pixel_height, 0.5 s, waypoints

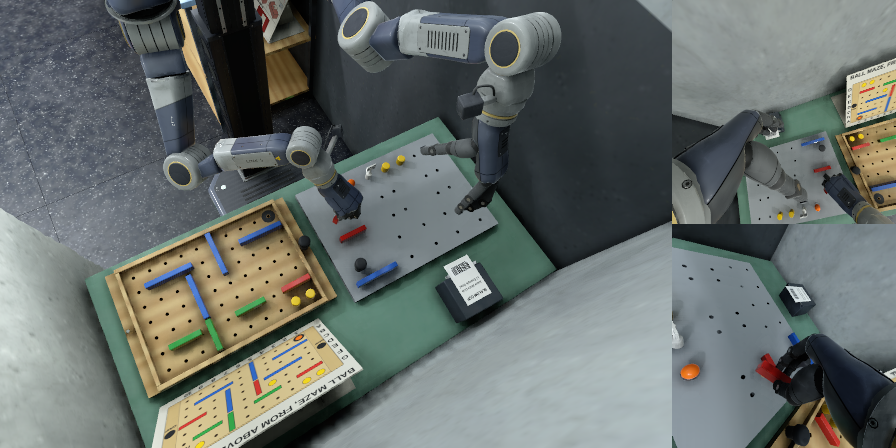R 99 912 417, 0 100 0, 86 -1 -51, 9, tips 15 34 124, 23 58 125, 5 57 125, -10 41 57, -22 41 52. L 236 571 323, -40 91 11, -58 -35 74, 96, tips 15 12 123, 21 -106 124, 4 -106 125, -13 -107 122, -28 -104 102. Base. Camera 1035, 8 92 38, 100 -8 0

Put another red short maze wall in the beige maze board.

R303232123500456500491t502518493i499491497m500491496r499501499l500501499 L444178464 B500500500
